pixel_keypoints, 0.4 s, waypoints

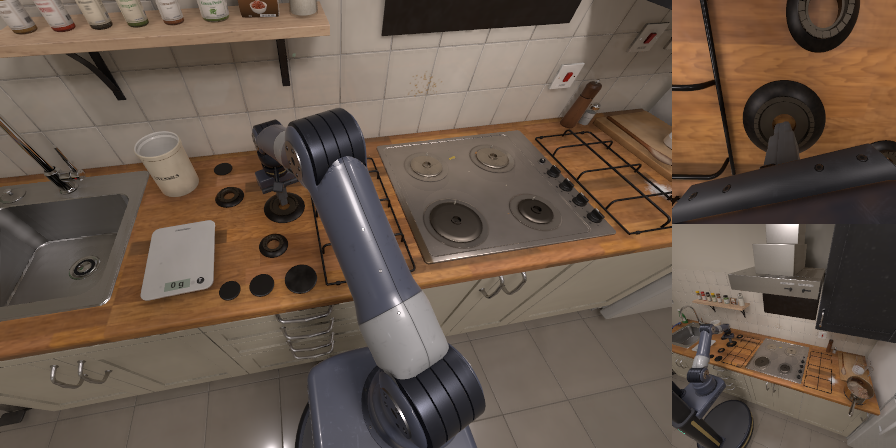R -159 -71 873, 0 61 79, -88 37 -29, 0. Base. Head -10 52. Camera 675, 0 -62 -79

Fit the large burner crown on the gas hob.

R441423512453465513441471508 B500500500
